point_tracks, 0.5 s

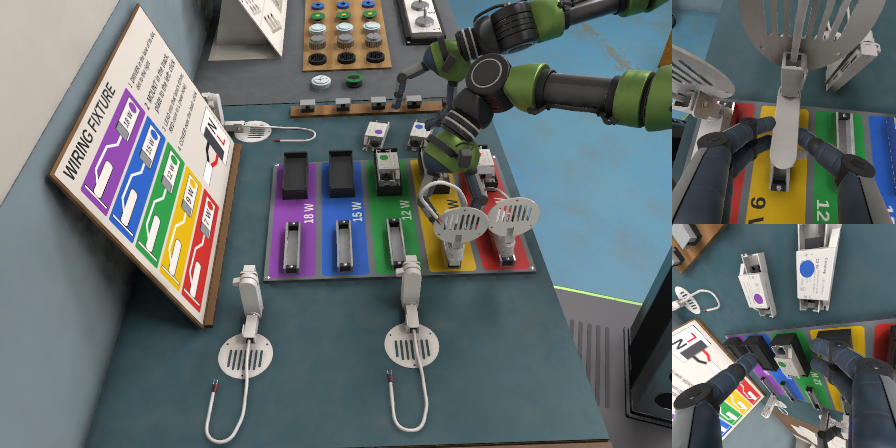R 155 -220 1185, -48 76 43, 86 50 9, 58, tips 0 -38 146, 12 37 147, -12 37 147. L 194 0 1002, 5 98 18, -100 5 1, 19, tips 0 20 145, 12 -17 145, -12 -17 146. Base. Camera 764, -3 -73 -69
0: (448.1, 57.4, 1.134)
1: (396.8, 101.0, 1.182)
2: (430.5, 121.4, 1.189)
3: (0.000, -0.038, 0.146)
4: (0.012, 0.037, 0.147)
5: (-0.012, 0.037, 0.147)
10: (450.1, 150.3, 0.980)
11: (439.6, 223.4, 1.002)
12: (463.4, 222.2, 1.002)
13: (0.000, 0.020, 0.145)
14: (0.012, -0.017, 0.145)
15: (-0.012, -0.017, 0.146)
base: (0.000, 0.000, 0.000)

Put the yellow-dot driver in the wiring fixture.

0: (434.7, 45.0, 1.262)
1: (389.7, 85.7, 1.265)
2: (421.9, 104.1, 1.264)
10: (443.4, 145.2, 1.019)
11: (441.1, 216.4, 1.028)
12: (455.6, 215.2, 1.027)
13: (0.000, -0.008, 0.132)
14: (0.012, 0.010, 0.132)
15: (-0.012, 0.007, 0.136)
